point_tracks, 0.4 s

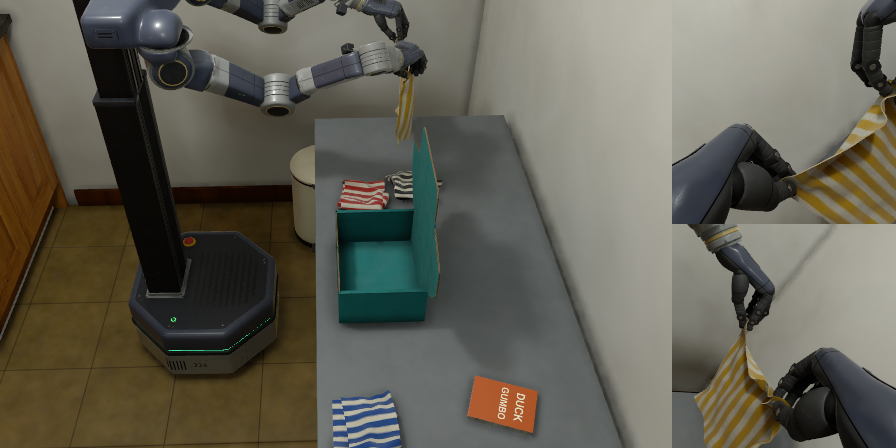R 182 -397 1794, 25 41 88, 47 -84 26, 0, tips 16 44 122, 21 58 125, 4 57 124, -13 55 122, -28 57 109. L 178 -522 1925, 42 71 56, -89 19 42, 0, tips 14 -39 125, 21 -51 126, 4 -50 126, -12 -47 122, -28 -48 110. Base. Camera 2044, 0 -72 -69
0: (396.7, 42.5, 1.688)
1: (402.7, 74.8, 1.791)
2: (406.1, 68.9, 1.796)
3: (0.016, 0.044, 0.122)
4: (0.021, 0.058, 0.125)
5: (0.004, 0.057, 0.124)
6: (-0.013, 0.055, 0.122)
7: (-0.028, 0.057, 0.109)
10: (381.8, -0.1, 1.857)
11: (394.7, 39.1, 1.929)
12: (401.3, 36.9, 1.921)
13: (0.014, -0.039, 0.125)
14: (0.021, -0.051, 0.126)
15: (0.004, -0.050, 0.126)
16: (-0.012, -0.047, 0.122)
17: (-0.028, -0.048, 0.110)
base: (0.000, 0.000, 0.000)

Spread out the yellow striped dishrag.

0: (398.5, 41.3, 1.693)
1: (406.1, 74.8, 1.792)
2: (408.4, 68.6, 1.799)
3: (0.016, 0.048, 0.119)
4: (0.021, 0.054, 0.123)
5: (0.004, 0.056, 0.123)
10: (383.8, 0.9, 1.861)
11: (397.2, 39.7, 1.933)
12: (403.9, 37.3, 1.924)
13: (0.017, -0.058, 0.119)
14: (0.020, -0.041, 0.122)
15: (0.004, -0.045, 0.123)
